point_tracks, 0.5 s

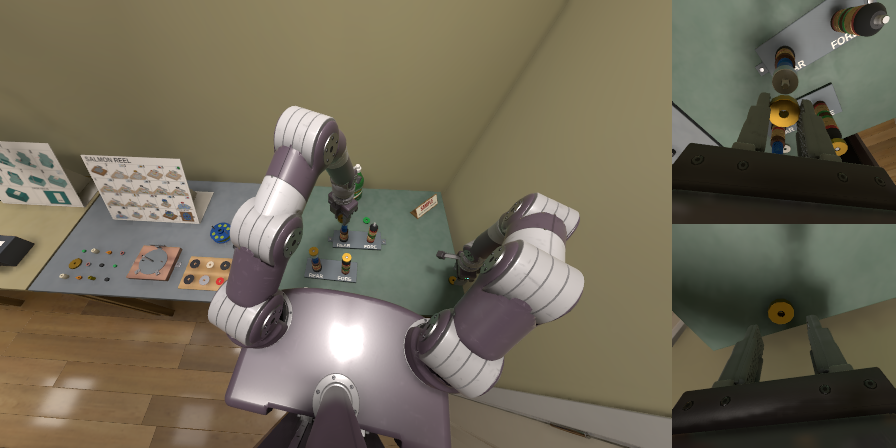R 470 199 863, 18 53 83, 21 -84 50, 49. L 23 -22 828, 0 51 86, 71 61 -36, 31. Base. Camera 906, 0 -52 -86
0: (466.7, 262.5, 0.764)
1: (457.6, 283.3, 0.846)
2: (456.5, 266.1, 0.880)
10: (342.0, 197.2, 0.724)
11: (346.2, 221.2, 0.818)
12: (336.3, 212.9, 0.837)
base: (0.000, 0.000, 0.000)

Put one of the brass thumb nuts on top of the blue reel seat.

0: (468.5, 264.1, 0.764)
1: (460.6, 284.6, 0.846)
2: (458.8, 267.3, 0.880)
10: (342.0, 196.9, 0.724)
11: (345.9, 220.7, 0.818)
12: (336.6, 212.9, 0.836)
